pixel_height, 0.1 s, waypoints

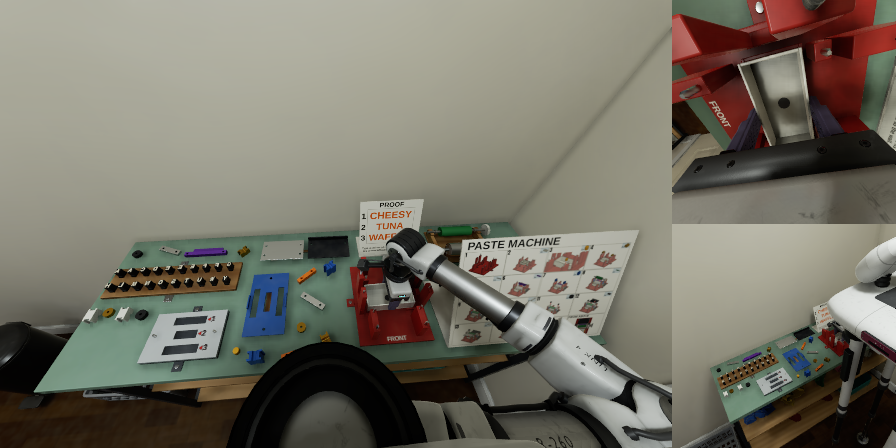R 152 606 292, 2 100 1, -7 -1 100, 65. Base. Camera 653, 0 73 68, 100 0 0

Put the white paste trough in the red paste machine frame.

R388294040500500504491 B500500500
